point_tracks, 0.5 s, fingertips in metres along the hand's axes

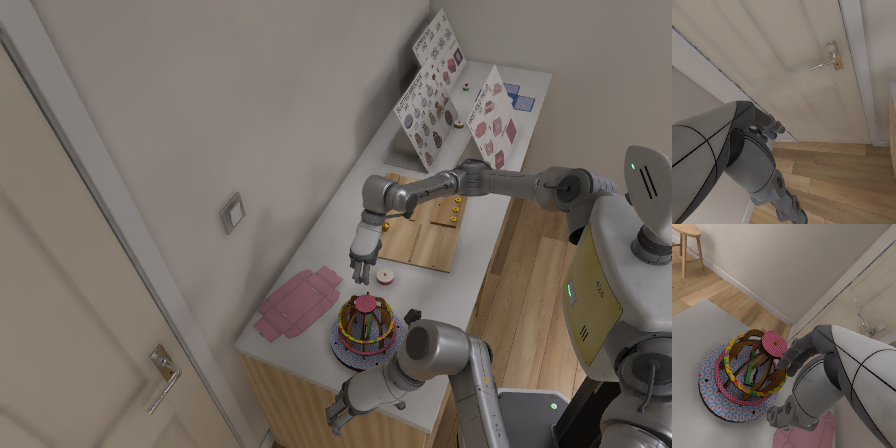R 92 130 1379, 6 68 73, -47 67 -58, 52, tips 13 17 134, 26 86 136, 7 84 135, -11 43 71. L 58 339 909, 7 68 73, 97 -21 9, 104, tips 9 10 133, 25 -112 135, 6 -113 135, -11 -113 131. Base. Camera 1310, -7 -68 -73
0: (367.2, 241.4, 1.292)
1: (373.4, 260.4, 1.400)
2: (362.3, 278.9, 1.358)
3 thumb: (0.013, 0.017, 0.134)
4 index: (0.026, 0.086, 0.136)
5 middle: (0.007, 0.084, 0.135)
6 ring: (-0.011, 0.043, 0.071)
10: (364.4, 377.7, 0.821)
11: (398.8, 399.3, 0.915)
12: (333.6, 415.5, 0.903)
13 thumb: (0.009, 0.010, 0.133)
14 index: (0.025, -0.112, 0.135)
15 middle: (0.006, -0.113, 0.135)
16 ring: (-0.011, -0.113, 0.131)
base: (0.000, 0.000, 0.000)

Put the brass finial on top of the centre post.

0: (371.7, 221.7, 1.399)
1: (376.0, 242.2, 1.504)
2: (368.7, 256.0, 1.469)
3 thumb: (0.014, 0.022, 0.134)
4 index: (0.026, 0.078, 0.136)
5 middle: (0.007, 0.078, 0.135)
10: (364.2, 377.8, 0.821)
11: (398.7, 399.4, 0.915)
12: (333.5, 415.7, 0.903)
